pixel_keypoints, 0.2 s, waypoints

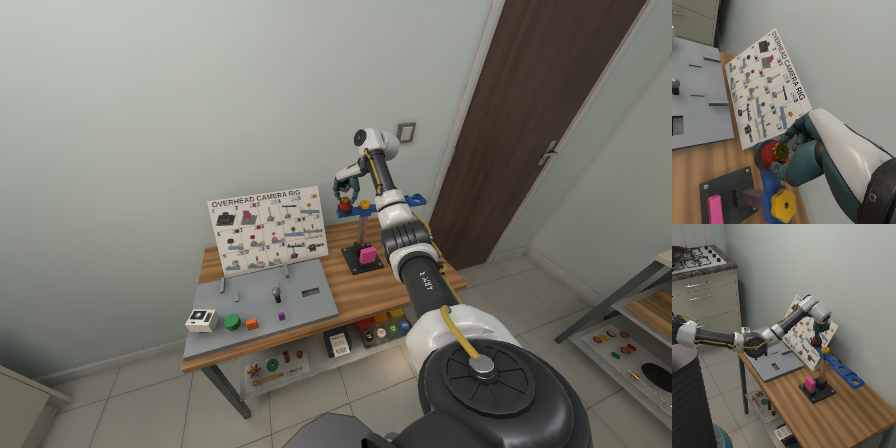R 34 -89 789, -1 79 61, -90 -27 33, 20, tips 15 23 124, 15 71 125, 6 43 74, -10 40 66, -22 39 60. Base. Head -41 36. Camera 710, 2 -79 -61

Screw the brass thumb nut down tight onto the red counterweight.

R510413500513463502505460498t500504500i500495500m500500499r500500500l501500500 B500500500 E500500
